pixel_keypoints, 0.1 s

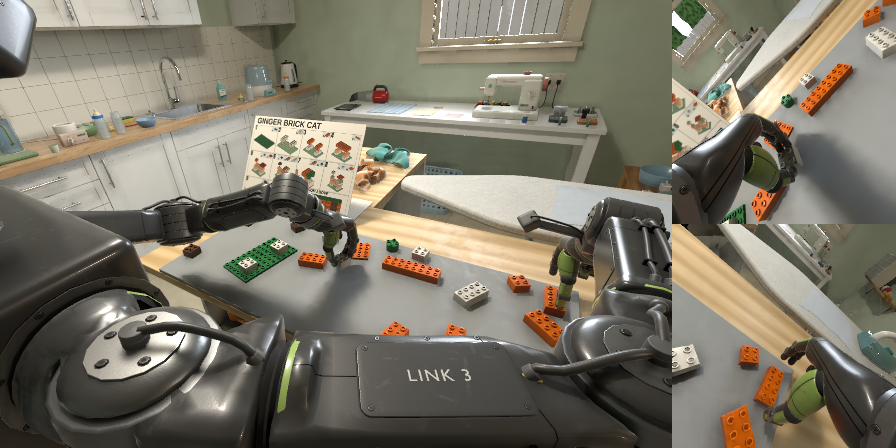R 419 115 605, 6 85 52, 47 -49 73, 77, tips 15 1 125, 24 93 125, 6 93 125, -10 41 66, -21 40 59. L 12 74 737, 7 84 54, -70 43 -58, 26, tips 15 -25 124, 23 -66 125, 6 -67 125, -10 -40 65, -21 -39 58. Base. Camera 490, -6 -86 -51

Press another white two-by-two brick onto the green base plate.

R742510501721615504720568498t500500500i500500500m500500500l500500500 L482468497481541503491533491t504464485i498519493m499517492r500500497l501499497 B500500500
